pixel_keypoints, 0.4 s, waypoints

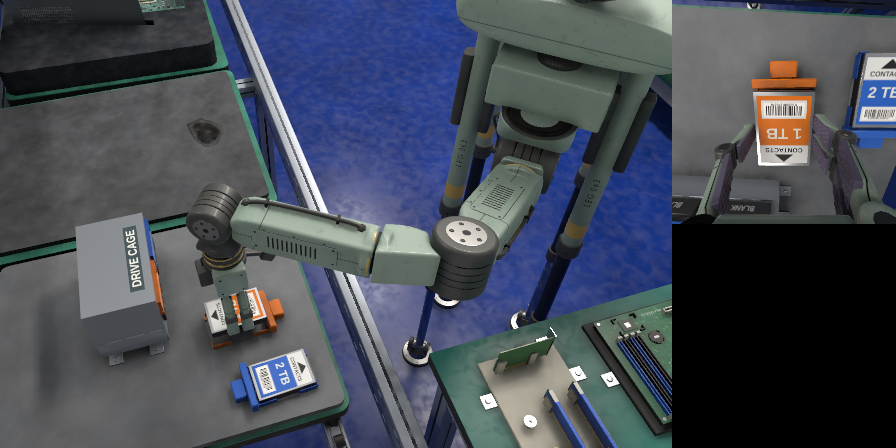R -180 146 1114, -1 66 75, 35 71 -61, 69. Base. Camera 1783, 1 -67 -74

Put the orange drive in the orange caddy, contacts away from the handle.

R390562501393598498404649505 B500500500
